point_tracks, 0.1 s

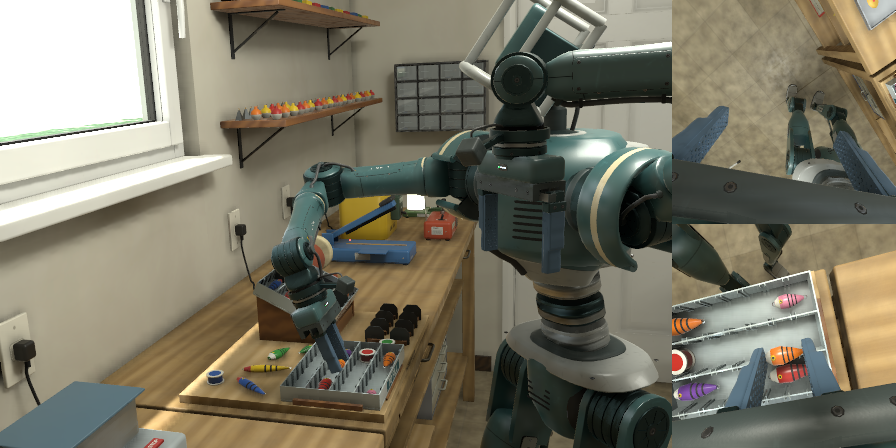R 4 250 1254, 40 91 10, -29 23 -93, 37. L 225 33 847, 5 97 22, -39 -18 90, 110. Base. Camera 603, -5 -97 -22
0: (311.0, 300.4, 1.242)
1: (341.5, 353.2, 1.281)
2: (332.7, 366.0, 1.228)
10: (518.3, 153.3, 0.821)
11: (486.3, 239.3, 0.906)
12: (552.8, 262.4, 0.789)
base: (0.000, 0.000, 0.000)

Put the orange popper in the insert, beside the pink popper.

0: (318.1, 307.6, 1.237)
1: (346.3, 364.5, 1.257)
2: (343.3, 369.1, 1.239)
10: (518.2, 153.1, 0.822)
11: (486.2, 239.1, 0.906)
12: (552.6, 262.2, 0.789)
